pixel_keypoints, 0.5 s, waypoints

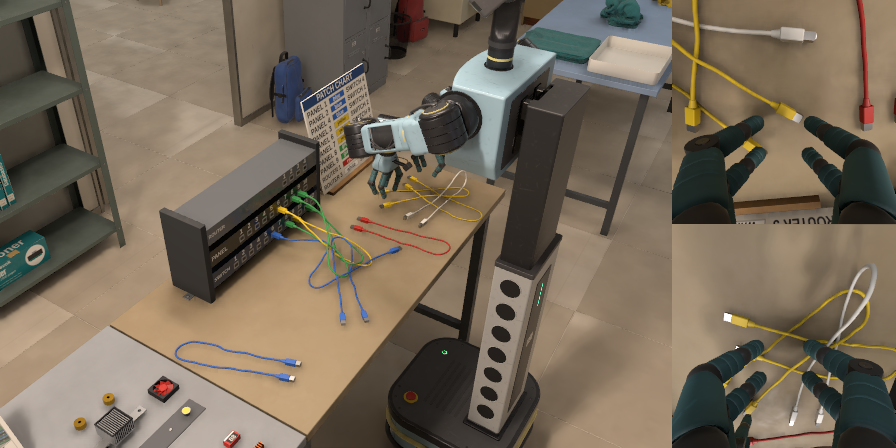R 303 -181 2170, 0 81 59, 85 31 -43, 38, tips 19 -27 131, 19 27 131, -19 27 131, -19 -27 131. L 155 -111 2120, 0 81 59, -64 45 -62, 38, tips 18 27 131, 19 -27 131, -19 -27 131, -19 27 131. Base. Camera 1219, 0 -81 -59

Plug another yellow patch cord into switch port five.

R595367500584412500600419500t500500500i500500500m500500500r500500500 L549397500542452500553441500t500501500i500499500m500500500r500501500 B500500367
